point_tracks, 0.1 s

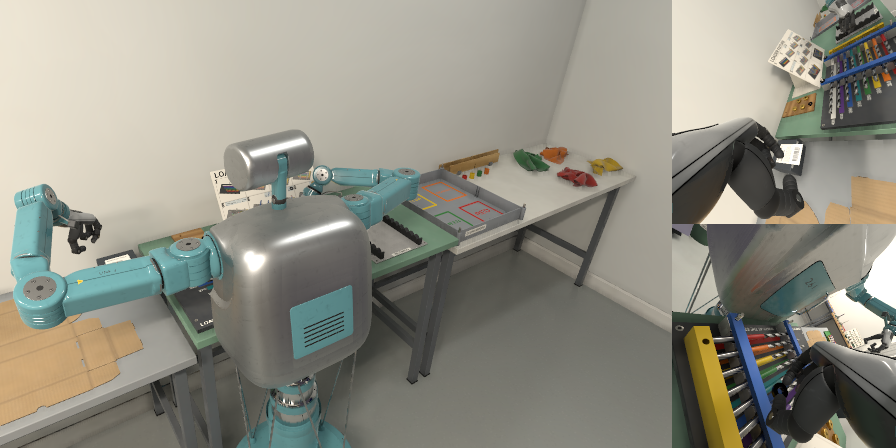R -133 38 1633, -25 77 58, -50 42 -76, 9, tips 17 30 107, 18 63 108, 6 44 65. L -678 65 1297, -5 86 50, -19 49 -85, 17, tips 17 -25 107, 17 -69 108, 6 -44 74. Base. Camera 970, 5 -86 -50
0: (303.5, 206.3, 1.563)
1: (298.6, 232.2, 1.644)
2: (294.0, 235.8, 1.622)
3: (0.017, 0.030, 0.107)
4: (0.018, 0.063, 0.108)
5: (0.006, 0.044, 0.065)
10: (77.8, 208.1, 1.237)
11: (83.3, 250.2, 1.282)
12: (91.8, 243.1, 1.313)
13: (0.017, -0.025, 0.107)
14: (0.017, -0.069, 0.108)
15: (0.006, -0.044, 0.074)
base: (0.000, 0.000, 0.000)

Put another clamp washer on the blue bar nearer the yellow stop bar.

0: (308.3, 207.9, 1.563)
1: (302.3, 234.5, 1.639)
2: (299.4, 237.2, 1.623)
3: (0.017, 0.033, 0.105)
4: (0.019, 0.058, 0.106)
5: (0.006, 0.045, 0.065)
10: (77.8, 208.1, 1.237)
11: (83.4, 250.1, 1.282)
12: (91.8, 243.1, 1.313)
13: (0.017, -0.026, 0.107)
15: (0.006, -0.044, 0.073)
